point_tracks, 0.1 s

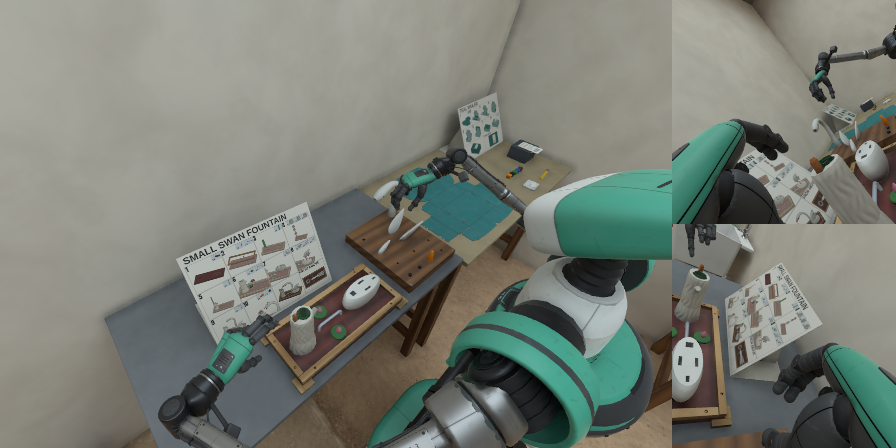R 221 -57 1051, -27 81 53, -95 -11 -30, 33, tips 15 22 125, 24 71 125, 7 71 126, -10 40 66, -22 39 60. L -170 278 768, 38 4 93, -36 93 10, 83, tips 15 2 125, 24 -96 126, 7 -96 125, -10 -41 66, -22 -39 59. Base. Camera 889, 4 -74 -67
0: (418.0, 172.6, 0.988)
1: (410.3, 206.4, 1.059)
2: (395.8, 204.3, 1.043)
3: (0.015, 0.022, 0.125)
4: (0.024, 0.071, 0.125)
5: (0.007, 0.071, 0.126)
6: (-0.010, 0.040, 0.066)
7: (-0.022, 0.039, 0.060)
10: (229.1, 357.3, 0.657)
11: (256.2, 359.2, 0.773)
12: (270.7, 320.6, 0.763)
13: (0.015, 0.002, 0.125)
14: (0.024, -0.096, 0.126)
15: (0.007, -0.096, 0.125)
16: (-0.010, -0.041, 0.066)
17: (-0.022, -0.039, 0.059)
base: (0.000, 0.000, 0.000)

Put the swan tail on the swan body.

0: (413.9, 178.8, 1.000)
1: (407.6, 211.7, 1.072)
2: (392.4, 208.7, 1.063)
7: (-0.021, 0.039, 0.060)
10: (229.0, 357.2, 0.657)
11: (256.1, 359.2, 0.773)
12: (270.7, 320.6, 0.763)
14: (0.024, -0.095, 0.126)
17: (-0.021, -0.039, 0.059)
